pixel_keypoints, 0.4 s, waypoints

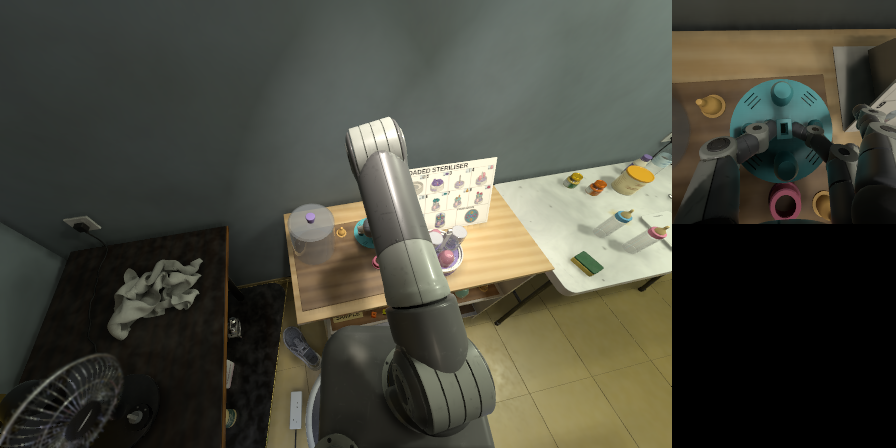R 158 22 1145, 0 9 100, 100 -10 0, 13, tips 0 -19 175, 30 98 175, 0 17 176, -30 100 174. Camera 1034, 0 -57 -82

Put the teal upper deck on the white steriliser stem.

R543499476538503479543504478t500526487i500497501m500461478r500495502
